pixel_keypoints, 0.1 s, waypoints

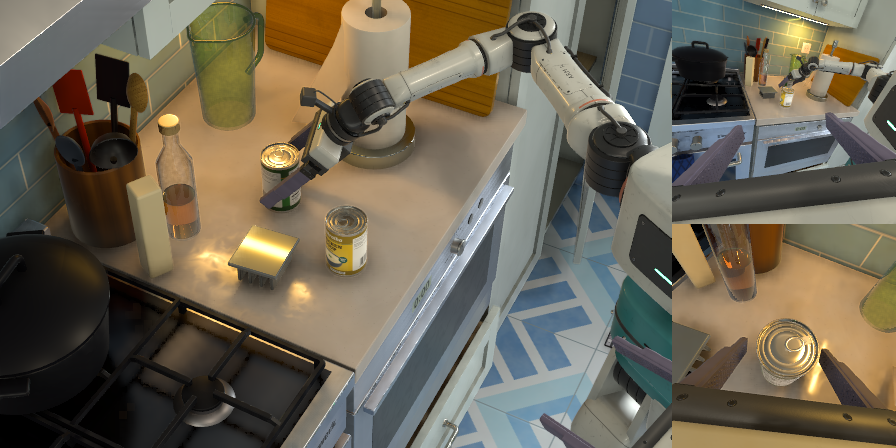R -106 -84 2004, -64 45 62, 18 -69 70, 113. L 319 205 1418, -56 -35 75, 70 -68 21, 128. Camera 1399, 0 -71 -70

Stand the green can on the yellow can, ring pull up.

R481381502433456509444405495 L822808500
